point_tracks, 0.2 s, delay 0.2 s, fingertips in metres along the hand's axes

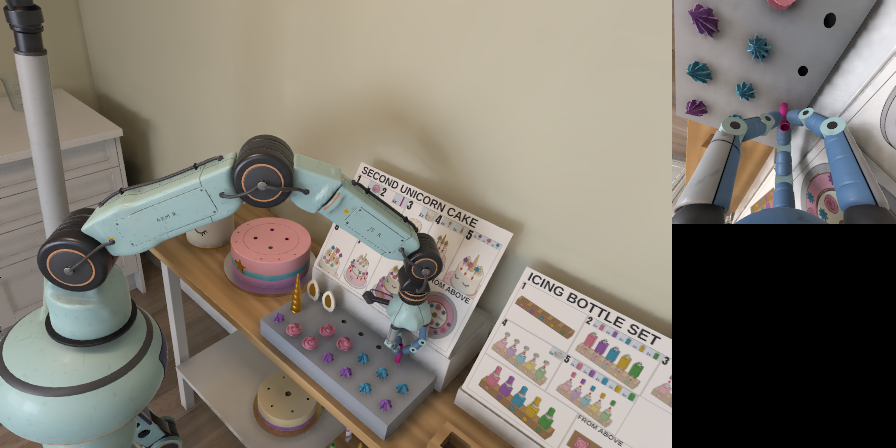R 145 275 1069, -9 84 54, 74 -31 60, 7, tips 0 -11 146, 11 6 146, -10 6 146. Base. Camera 845, 8 -84 -54
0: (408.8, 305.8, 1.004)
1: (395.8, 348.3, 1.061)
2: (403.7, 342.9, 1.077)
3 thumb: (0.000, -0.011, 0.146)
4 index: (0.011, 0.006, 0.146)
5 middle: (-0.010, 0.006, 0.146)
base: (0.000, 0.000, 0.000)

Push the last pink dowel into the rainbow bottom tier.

0: (407.3, 275.1, 0.976)
1: (395.1, 319.8, 1.035)
2: (401.1, 315.9, 1.047)
3 thumb: (0.000, -0.001, 0.141)
4 index: (-0.003, -0.002, 0.138)
5 middle: (0.004, -0.002, 0.138)
